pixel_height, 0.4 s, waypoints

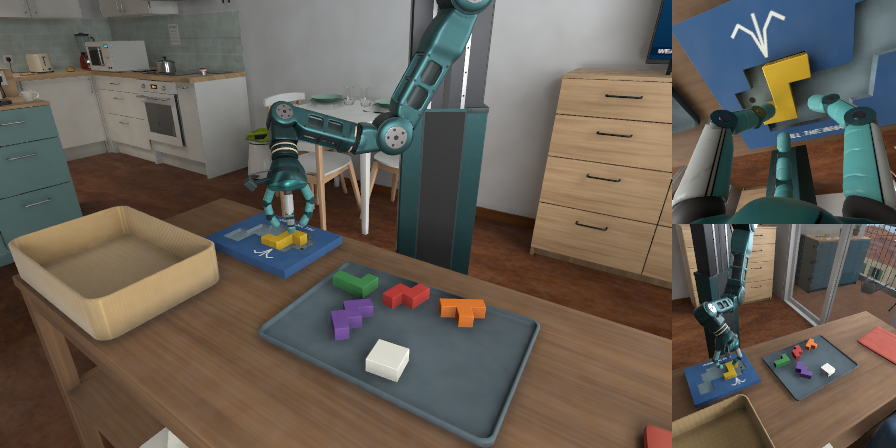R -116 414 914, 2 100 -1, -11 2 99, 46, tips 0 -21 153, 35 20 154, -28 16 152. Base. Camera 475, -1 42 91, 100 2 0

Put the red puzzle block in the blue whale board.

R290222061500500500519t500503500i526515500m498501500
